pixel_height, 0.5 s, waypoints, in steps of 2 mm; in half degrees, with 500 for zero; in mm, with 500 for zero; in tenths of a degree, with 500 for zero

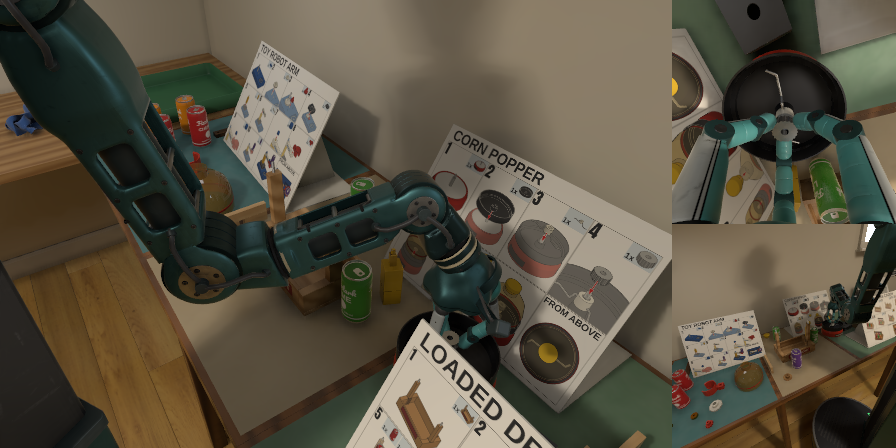R 161 571 474, 0 100 0, -97 0 24, 21, tips 0 -19 152, 17 10 152, -16 9 152. Base. Camera 1455, -1 60 80, 100 1 0

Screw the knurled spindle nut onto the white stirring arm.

R449336442500619500485t500509497i490493495m511494494 B500500500
